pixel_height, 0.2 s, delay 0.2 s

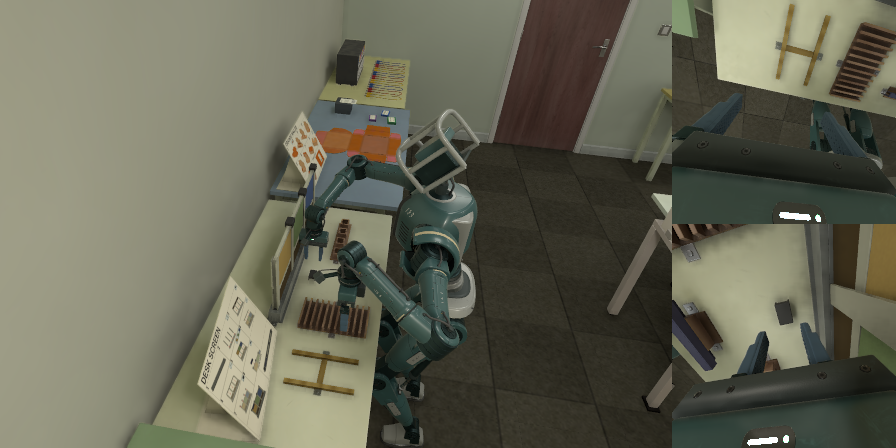R -29 1230 1480, 0 100 0, -99 0 16, 45. L 81 990 953, 0 100 0, 16 0 99, 110. Base. Camera 1342, 3 58 81, 100 -5 0

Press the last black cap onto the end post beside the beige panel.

R312264067500500501500 L346310353
